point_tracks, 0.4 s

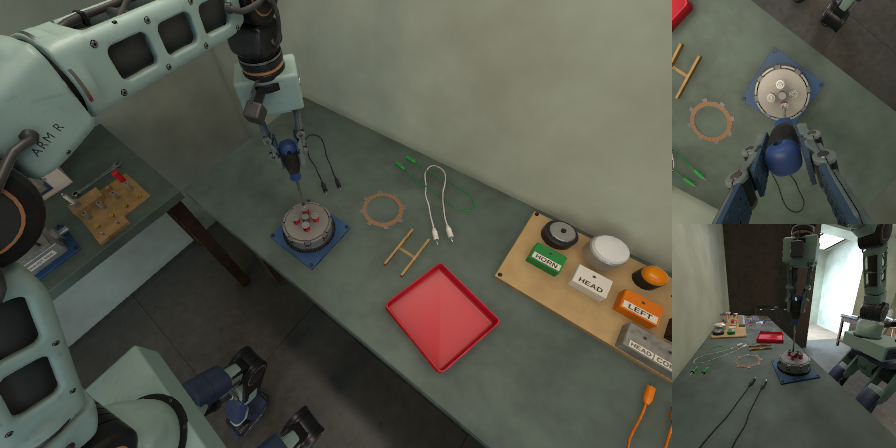R -92 -136 602, 8 52 85, -98 19 -2, 32. Base. Camera 689, -9 -53 -84
0: (273.7, 103.1, 0.500)
1: (301.6, 152.5, 0.602)
2: (276.2, 157.2, 0.601)
base: (0.000, 0.000, 0.000)

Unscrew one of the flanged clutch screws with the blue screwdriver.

0: (275.1, 106.9, 0.507)
1: (295.1, 156.6, 0.608)
2: (284.8, 158.5, 0.608)
